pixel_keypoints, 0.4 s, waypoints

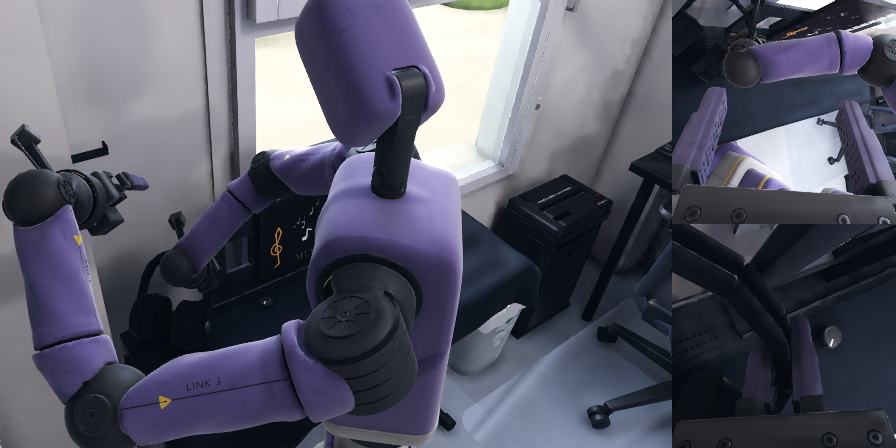R -244 91 1179, 9 10 99, 87 -50 -3, 8. L -288 -31 791, 7 -4 100, 82 -57 -8, 68. Camera 1634, 7 -79 -61

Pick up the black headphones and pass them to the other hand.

R367511446360527446368515451 L235465513308437511256494511
